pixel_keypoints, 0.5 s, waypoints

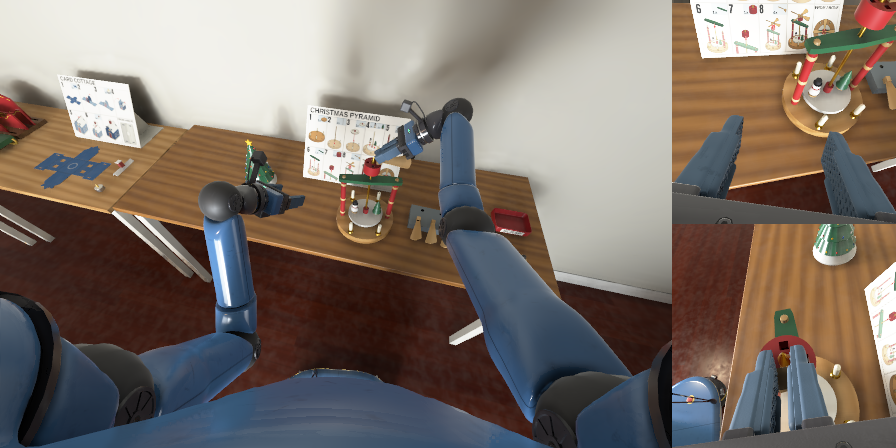R 133 -205 762, -77 32 56, 9 -80 59, 13. L -126 -77 675, 41 -15 90, 85 43 -31, 65. Base. Head 3 54. Camera 826, 0 -58 -81

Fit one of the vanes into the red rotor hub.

R580367499543405493543390505 L422460499465465500440446500 B500500500
